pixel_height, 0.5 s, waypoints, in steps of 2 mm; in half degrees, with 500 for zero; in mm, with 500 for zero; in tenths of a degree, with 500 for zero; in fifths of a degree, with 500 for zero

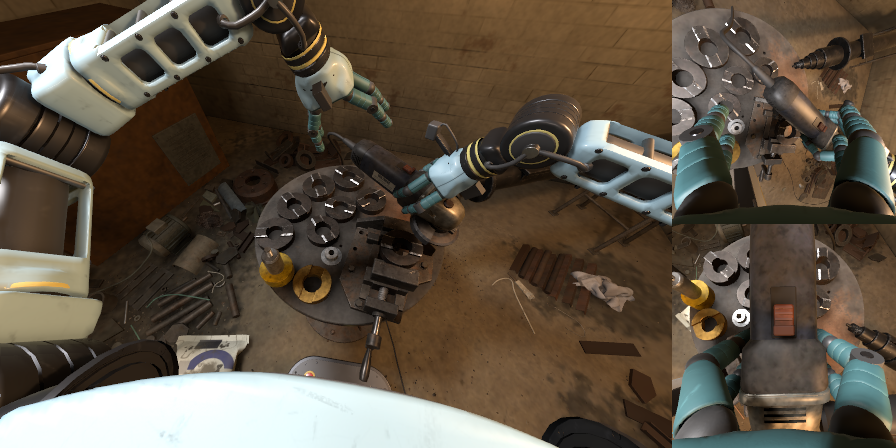R 163 344 333, -39 84 37, 69 0 73, 55, tips 19 -36 130, 19 36 131, -19 41 131, -19 -41 131. L 25 230 389, 43 86 26, 90 -43 -7, 112, tips 19 66 131, 19 -66 131, -19 -66 131, -19 66 131. Base. Head 9 54. Camera 1338, 0 81 58, 100 0 0

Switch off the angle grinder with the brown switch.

R414189500501500500485t500526493i501459485m501456487r501543487 L372154527500500499500t500501500i500500500m500499500r500500500 B500500500
